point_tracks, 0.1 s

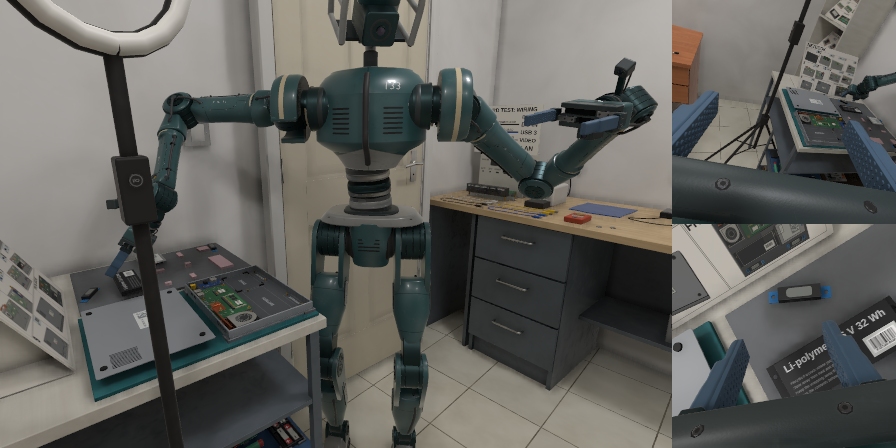R -553 105 944, -57 82 3, -31 -26 91, 66. L 412 -187 703, -92 26 -30, -38 -35 86, 110. Base. Camera 1234, -2 -96 -27
0: (140.6, 225.8, 0.940)
1: (110.1, 271.6, 0.905)
2: (117.8, 259.3, 0.983)
10: (601.4, 112.0, 0.740)
11: (527.6, 118.8, 0.759)
12: (589.4, 127.3, 0.648)
base: (0.000, 0.000, 0.000)

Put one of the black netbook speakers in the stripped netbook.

0: (121.5, 232.0, 0.937)
1: (90.5, 277.8, 0.908)
2: (102.9, 264.6, 0.989)
10: (601.4, 112.0, 0.739)
11: (527.6, 118.8, 0.759)
12: (589.4, 127.3, 0.648)
